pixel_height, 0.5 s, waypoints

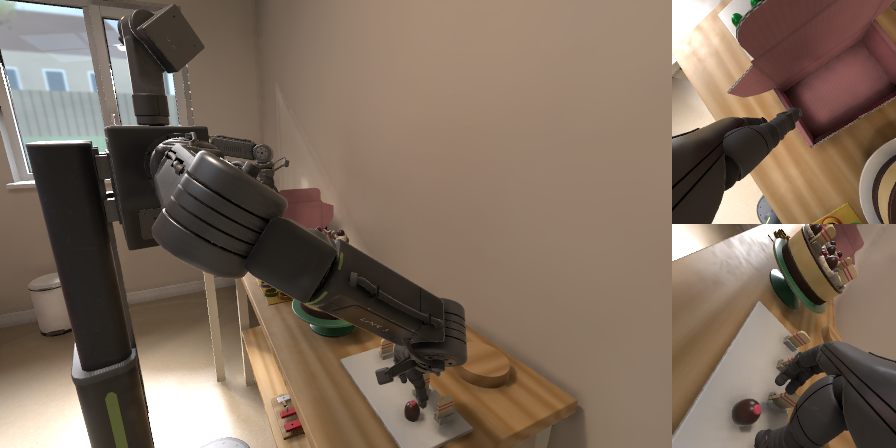R 130 418 463, 20 98 5, -20 0 98, 44, tips 13 10 105, 20 67 106, 5 68 105, -8 34 55, -18 33 50. L -229 275 1214, 36 71 -61, 35 -71 -62, 11, tips 58 -74 73, 25 -94 100, 5 -101 106, -16 -95 100, -35 -81 87. Base. Camera 486, 0 27 96, 100 0 0

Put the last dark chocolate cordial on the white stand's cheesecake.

R413385069500500500501t500500500i500500500m500500500r500500500l500500500 L274206211500500500499t500500500i499501500m500500500r500501501l500500500 B500500501
